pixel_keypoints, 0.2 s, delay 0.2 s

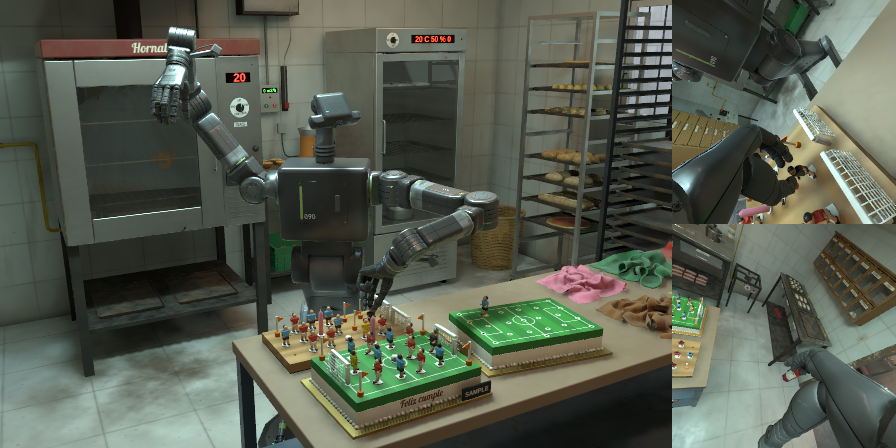R -415 -280 1668, 1 96 27, -12 27 -96, 96, tips 15 -12 123, 21 106 124, 4 106 125, -13 107 122, -28 104 102. L 96 219 1718, -30 95 11, 43 24 -87, 19, tips 15 -29 124, 24 -63 126, 7 -63 126, -10 -40 66, -21 -39 59. Base. Camera 756, -1 -96 -26

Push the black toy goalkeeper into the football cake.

R339271500 L548566503536630507532627498t500494500i500509500m500509500r500501500l500500499 B500500500
